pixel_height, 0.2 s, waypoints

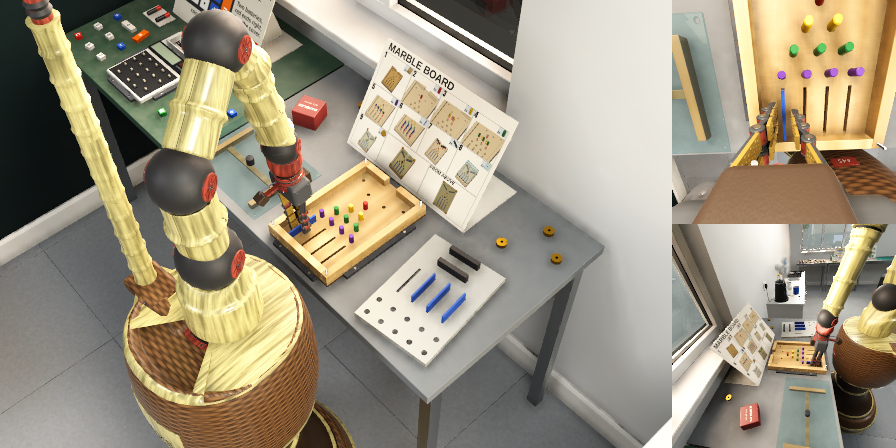R -159 1459 1214, 7 100 6, 65 0 -76, 20. Camera 1499, -4 77 64, 100 5 0

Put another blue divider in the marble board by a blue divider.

R300221045501500500500
